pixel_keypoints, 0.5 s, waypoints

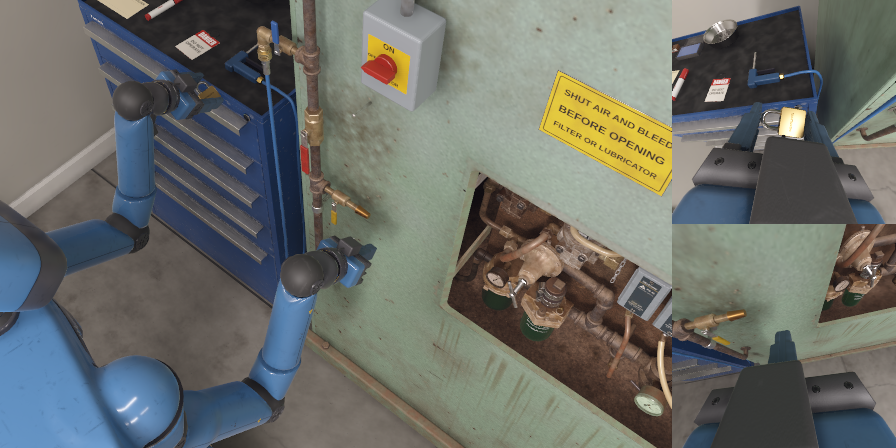R 64 56 1452, 55 -15 82, 73 55 -39, 0. L -282 -290 1585, 48 -24 84, 62 77 -14, 61. Camera 2218, 0 -57 -82

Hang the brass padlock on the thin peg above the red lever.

R498558500 L351355439404351435391301417
